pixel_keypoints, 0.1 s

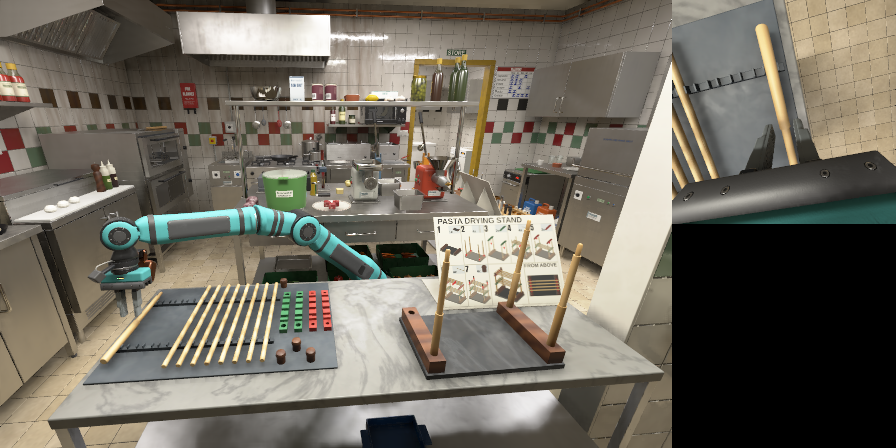R -576 246 852, 2 99 17, -100 3 -8, 27. Base. Camera 589, 0 -94 -34

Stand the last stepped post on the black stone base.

R291574503305634503288635503
